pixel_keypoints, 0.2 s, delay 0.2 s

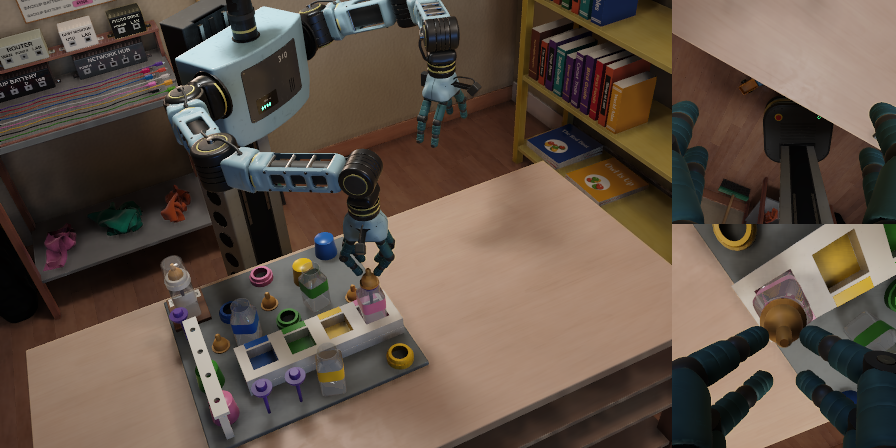R 65 77 1341, 10 75 65, -99 -1 16, 20, tips 19 -18 131, 19 18 131, -19 17 131, -19 -16 131. L 242 -225 1549, 11 76 64, -60 57 -56, 112, tips 19 66 131, 19 -66 131, -19 -66 131, -19 66 131. Base. Camera 1107, -11 -76 -64

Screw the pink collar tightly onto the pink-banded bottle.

R526477493538547495521548493t500499500i500499500m500501500r500498500 L604281500 B500500500
